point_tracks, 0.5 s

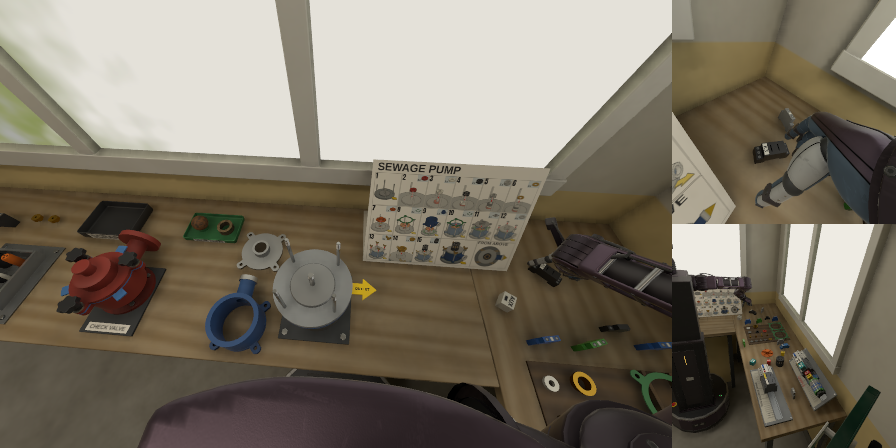R 546 99 613, 0 31 95, 100 -1 0, 52, tips 13 -4 105, 13 83 106, 5 37 62, -8 34 55, -18 33 50. Base. Camera 666, 0 -56 -83
0: (597.8, 253.0, 0.499)
1: (534.7, 262.0, 0.613)
2: (562.7, 261.8, 0.613)
3: (0.013, -0.004, 0.105)
4: (0.013, 0.083, 0.106)
5: (0.005, 0.037, 0.062)
6: (-0.008, 0.034, 0.055)
7: (-0.018, 0.033, 0.050)
base: (0.000, 0.000, 0.000)

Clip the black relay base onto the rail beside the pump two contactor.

0: (597.9, 253.8, 0.509)
1: (540.0, 257.2, 0.630)
2: (571.0, 266.7, 0.615)
3: (0.013, -0.005, 0.105)
4: (0.013, 0.084, 0.106)
7: (-0.017, 0.033, 0.050)
